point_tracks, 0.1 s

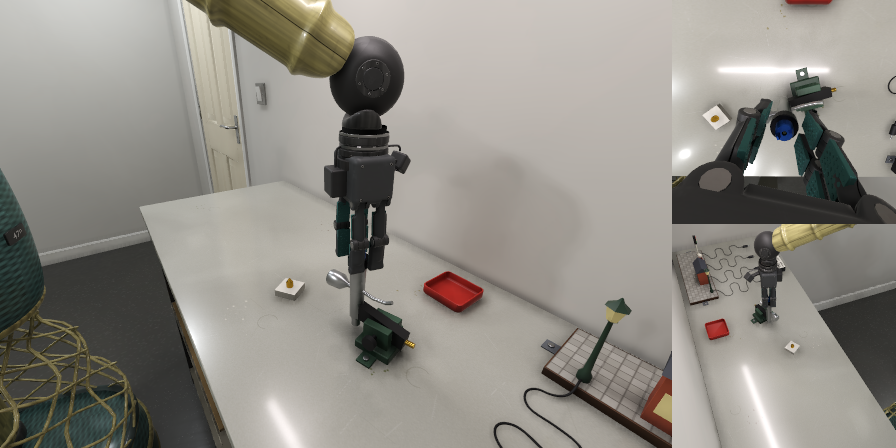R 34 40 450, -1 91 42, 34 39 -85, 40. Camera 1225, 1 -91 -42
0: (361.3, 171.2, 0.400)
1: (350.0, 241.1, 0.475)
2: (366.5, 260.2, 0.424)

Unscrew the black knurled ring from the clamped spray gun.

0: (361.4, 171.3, 0.400)
1: (351.7, 240.9, 0.476)
2: (364.5, 260.6, 0.423)
